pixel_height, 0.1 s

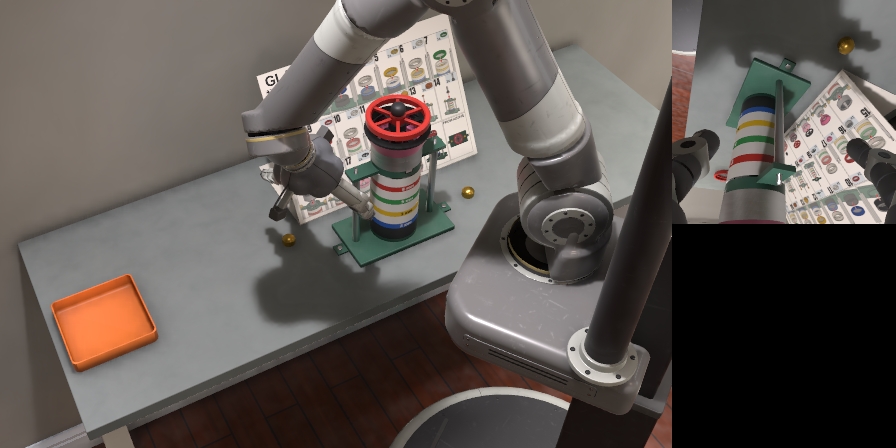R -27 1041 1054, 27 87 42, -80 -4 60, 119, tips 0 -72 176, 30 120 161, 0 70 178, -30 124 157. Base. Camera 1235, -1 73 68, 100 2 0

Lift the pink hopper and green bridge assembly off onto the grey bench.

R352165240516506482501t500499500i500505495m500500500r500500501 B500500500
